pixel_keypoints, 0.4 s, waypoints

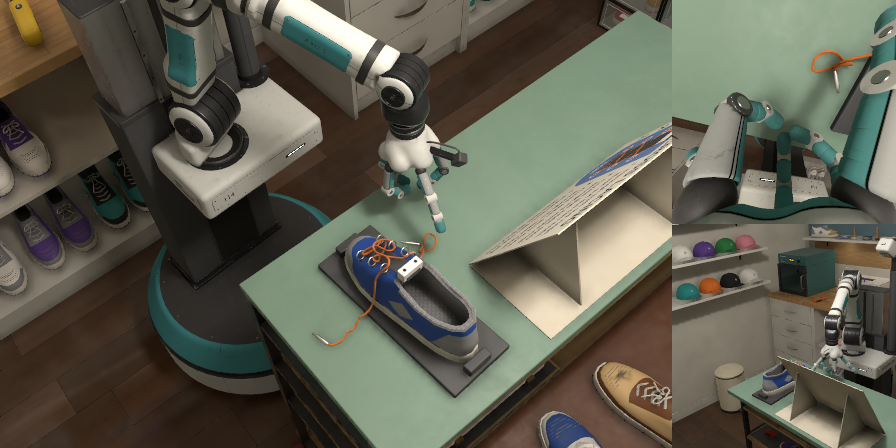R 142 -67 1335, 15 63 77, -99 12 9, 13, tips 0 -15 133, 113 -36 129, 9 11 133, -8 12 133, -113 -37 129. Base. Camera 1114, -8 -58 -81

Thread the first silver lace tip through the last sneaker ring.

R571384491587453489567458490t500500500i500500500m500500500r500500500l500500500 B500500500
